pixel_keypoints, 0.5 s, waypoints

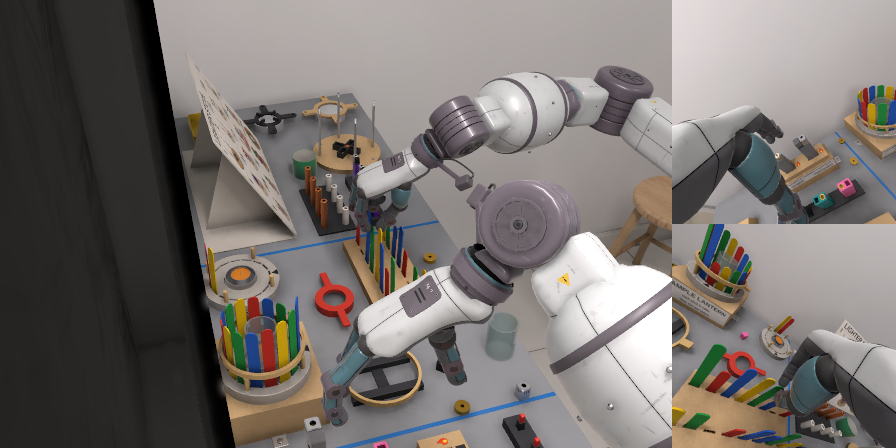R 71 -2 1385, -12 68 72, -99 -3 -14, 0, tips 22 43 153, 24 72 155, 9 55 93. L 68 182 823, 1 79 61, 96 -17 21, 119, tips 22 14 152, 30 -130 154, 6 -130 154. Base. Camera 975, -1 -79 -61

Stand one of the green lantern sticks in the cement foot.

R547430501542498501531498501t499504500i500493500m500500500 L565626500 B500500500
